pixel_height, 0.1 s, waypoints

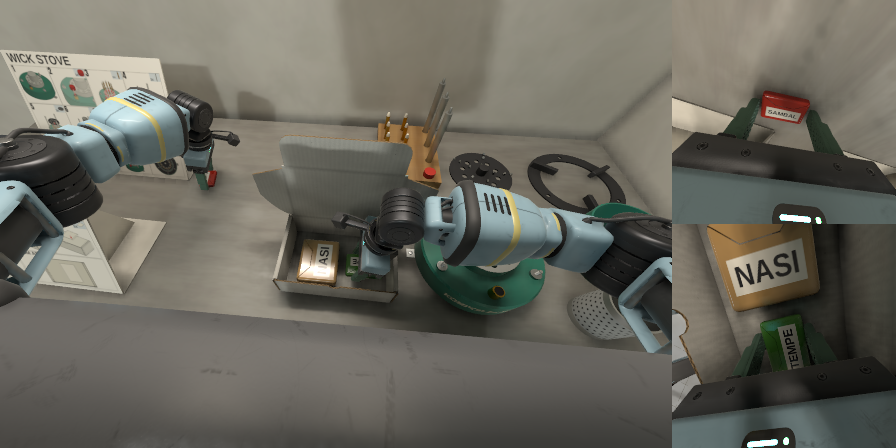R 50 515 214, -26 96 2, 10 1 100, 55. L -381 516 491, -27 96 -2, 10 1 -99, 67. Base. Head 5 58. Camera 535, 0 85 53, 100 0 0

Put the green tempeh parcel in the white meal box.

R356263019499500499496 L206175018500500500494 B500500500 E501499
